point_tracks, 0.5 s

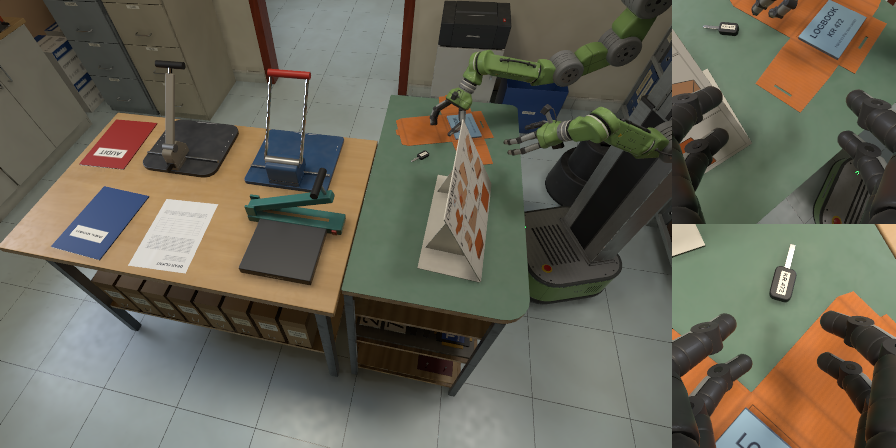R 407 -371 1485, -43 77 48, -74 -60 31, 62, tips 18 -43 146, 18 35 147, -18 35 147, -18 -35 147. L 607 -278 1279, -42 -5 91, 79 -52 33, 92, tips 18 54 147, 18 -54 147, -18 -54 147, -18 54 147. Base. Camera 1075, -6 -60 -79
0: (459.6, 96.8, 1.428)
1: (450.3, 131.5, 1.472)
2: (432.6, 120.3, 1.497)
3: (0.018, -0.043, 0.146)
4: (0.018, 0.035, 0.147)
5: (-0.018, 0.035, 0.147)
6: (-0.018, -0.035, 0.147)
10: (553.1, 132.4, 1.170)
11: (529.9, 131.0, 1.298)
12: (508.5, 146.1, 1.260)
13: (0.018, 0.054, 0.147)
14: (0.018, -0.054, 0.147)
15: (-0.018, -0.054, 0.147)
16: (-0.018, 0.054, 0.147)
base: (0.000, 0.000, 0.000)

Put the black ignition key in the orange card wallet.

0: (451.4, 106.9, 1.419)
1: (435.9, 138.5, 1.435)
2: (423.5, 129.1, 1.471)
3: (0.018, -0.033, 0.146)
4: (0.018, 0.028, 0.146)
5: (-0.018, 0.028, 0.146)
6: (-0.018, -0.028, 0.146)
10: (553.1, 132.3, 1.170)
11: (530.0, 131.0, 1.298)
12: (508.5, 146.1, 1.260)
13: (0.018, 0.055, 0.147)
14: (0.018, -0.054, 0.146)
15: (-0.018, -0.054, 0.146)
16: (-0.018, 0.054, 0.146)
